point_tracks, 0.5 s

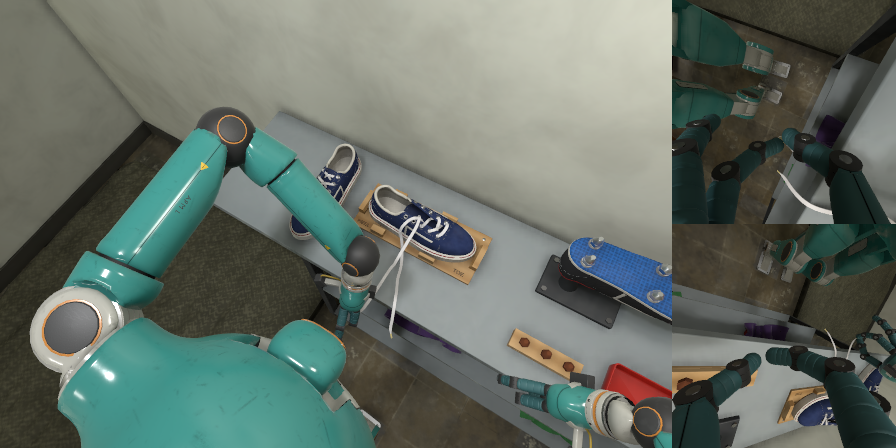R 325 291 700, -31 19 93, -93 -27 -26, 30, tips 0 -32 146, 12 -8 133, -12 37 146. L 35 197 898, -3 60 80, 27 -76 58, 29, tips 0 7 145, 12 -72 147, -12 -7 146. Base. Camera 1693, -10 -42 -90
0: (581.9, 405.7, 0.588)
1: (532.3, 391.7, 0.706)
2: (509.4, 387.0, 0.694)
3: (0.000, -0.032, 0.146)
4: (0.012, -0.008, 0.133)
5: (-0.012, 0.037, 0.146)
10: (354.3, 285.6, 0.802)
11: (353.4, 301.4, 0.912)
12: (347.9, 320.9, 0.884)
13: (0.000, 0.007, 0.145)
14: (0.012, -0.072, 0.147)
15: (-0.012, -0.007, 0.146)
base: (0.000, 0.000, 0.000)

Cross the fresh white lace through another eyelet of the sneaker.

0: (581.9, 405.8, 0.588)
1: (532.3, 391.7, 0.706)
2: (509.5, 387.1, 0.694)
5: (-0.012, 0.038, 0.146)
10: (354.6, 287.5, 0.816)
11: (353.8, 302.7, 0.926)
12: (348.5, 322.0, 0.898)
13: (0.000, 0.008, 0.144)
15: (-0.012, -0.009, 0.146)
